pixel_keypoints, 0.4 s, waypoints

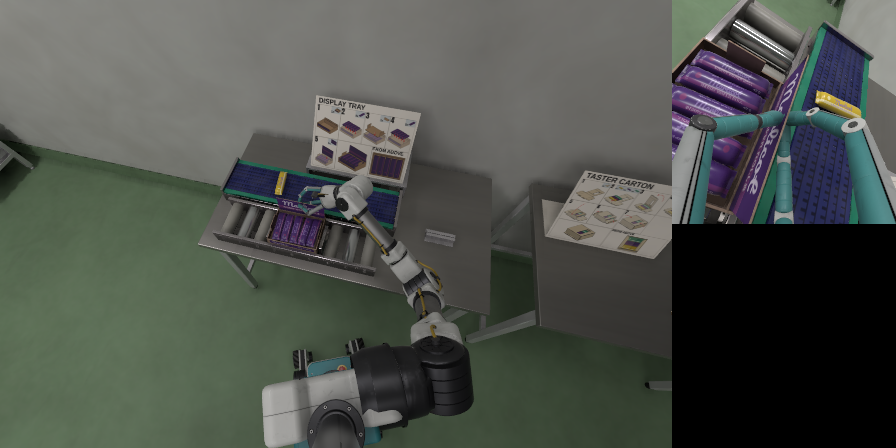R -136 -79 1178, -72 11 69, 27 -87 42, 0, tips 0 -7 198, 4 2 199, -4 2 199. Base. Head -10 62. Camera 1111, 0 -47 -89

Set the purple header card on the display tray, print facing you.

R485462502463473500465464504t500498500i502502500m499502500 B500500500 E500500
